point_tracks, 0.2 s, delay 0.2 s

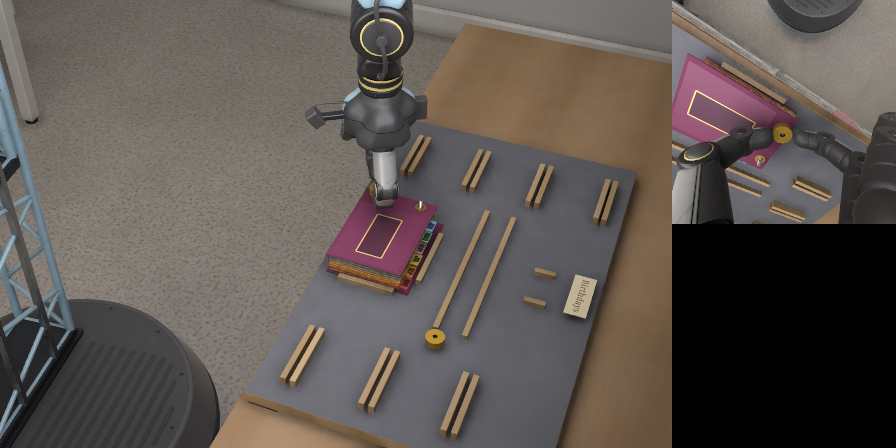R 62 -55 1443, 1 74 68, -12 -67 73, 24, tips 0 -25 158, 30 122 160, 0 22 160, -30 124 157. Camera 1002, -1 -74 -67
0: (378.6, 119.1, 1.362)
1: (379.4, 195.1, 1.427)
2: (374.9, 176.0, 1.459)
3: (0.000, -0.025, 0.158)
4: (0.030, 0.122, 0.160)
5: (0.000, 0.022, 0.160)
6: (-0.030, 0.124, 0.157)

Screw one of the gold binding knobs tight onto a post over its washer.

0: (377.7, 119.8, 1.361)
1: (388.3, 191.8, 1.432)
2: (365.2, 180.4, 1.452)
3: (0.000, -0.024, 0.158)
4: (0.030, 0.125, 0.157)
